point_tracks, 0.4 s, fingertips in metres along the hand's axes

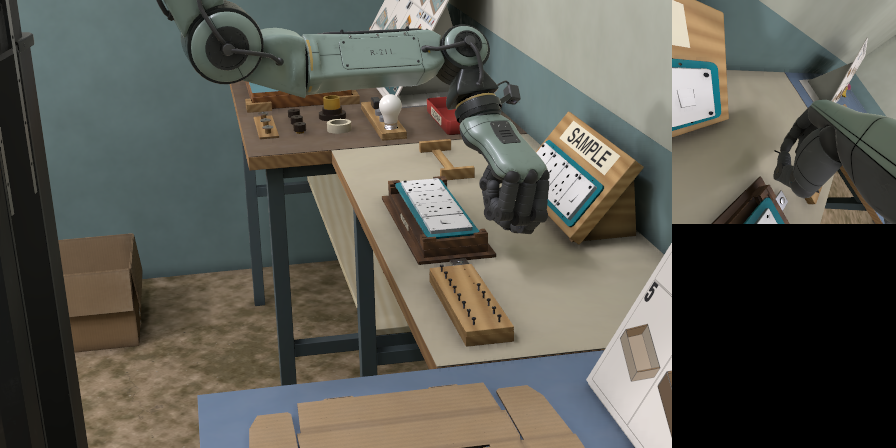R 243 12 1541, -7 96 29, 54 28 -80, 0, tips 22 46 129, 25 64 131, 8 52 83, -14 49 74. Base. Camera 619, -4 -93 -36
0: (518.5, 148.2, 1.507)
1: (503.8, 229.7, 1.549)
2: (513.3, 233.7, 1.533)
3 thumb: (0.022, 0.046, 0.129)
4 index: (0.025, 0.064, 0.131)
5 middle: (0.008, 0.052, 0.083)
6 ring: (-0.014, 0.049, 0.074)
base: (0.000, 0.000, 0.000)

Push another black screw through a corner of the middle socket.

0: (509.4, 141.2, 1.549)
1: (490.7, 224.6, 1.551)
2: (504.4, 226.3, 1.542)
3 thumb: (0.022, 0.049, 0.128)
4 index: (0.025, 0.061, 0.130)
